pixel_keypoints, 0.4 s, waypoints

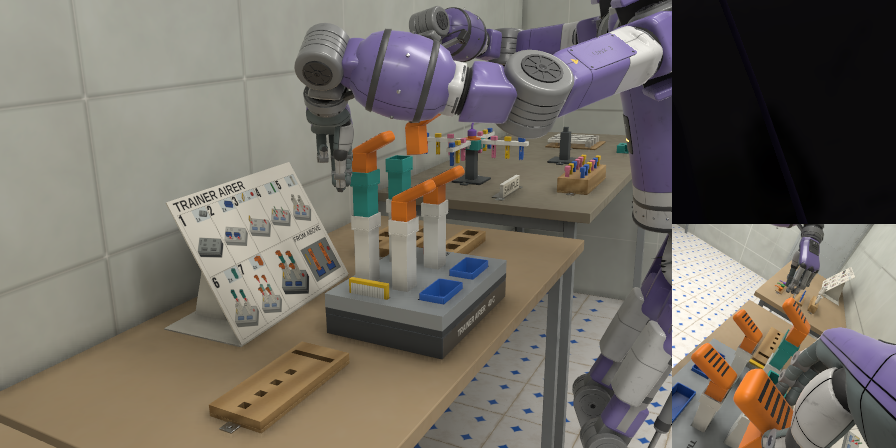R 177 -230 1463, 8 98 16, -54 17 -82, 32, tips 15 22 124, 23 69 125, 7 69 125, -10 43 55. L 8 -69 1095, 4 96 27, -3 27 -96, 20, tips 15 -29 124, 23 -64 126, 6 -64 125, -10 -40 66. Base. Camera 563, -4 -96 -27

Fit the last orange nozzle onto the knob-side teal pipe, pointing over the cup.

R562227451570318446561318453t503528491i499485496m499486495r500499500 L502319499504437497504428501t500500500m500499501r500500500 B500500500
